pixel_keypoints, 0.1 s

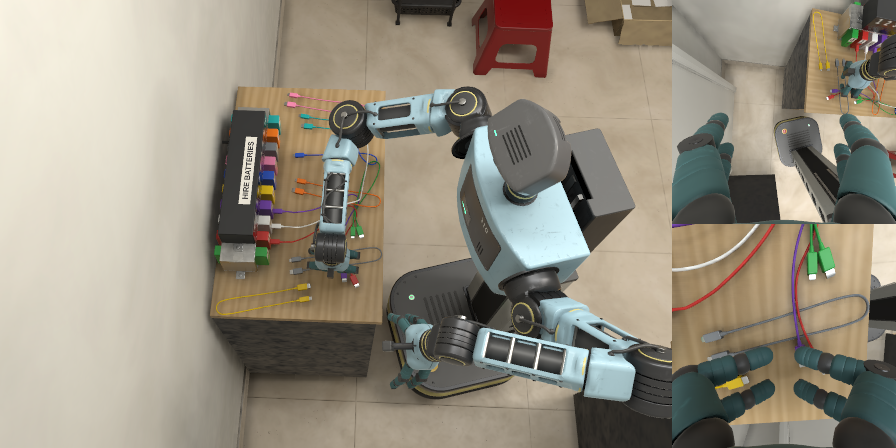R -5 102 1675, 3 22 98, 99 10 -5, 18, tips 19 -17 109, 19 17 109, -19 17 109, -19 -17 109. L 132 252 1287, -32 25 92, -1 -97 25, 112, tips 19 66 131, 19 -66 131, -19 -66 131, -19 66 131. Base. Camera 2435, -1 -40 -92

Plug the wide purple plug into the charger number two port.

R506560493500569494511568495t500500500i500500500m500500500r500501500 L592680500 B500500500
